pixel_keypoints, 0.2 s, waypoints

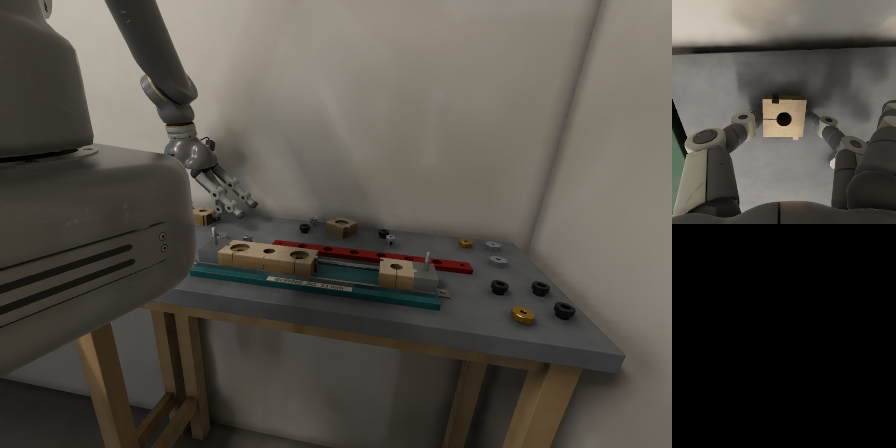R -333 -37 754, 4 89 46, 97 8 -24, 53, tips 0 -39 176, 30 124 157, 0 37 178, -30 125 157. Base. Camera 268, 5 -94 -33

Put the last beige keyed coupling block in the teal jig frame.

R354406500357475497376478503t500521494i500493506m500469489r500494506 B500500500
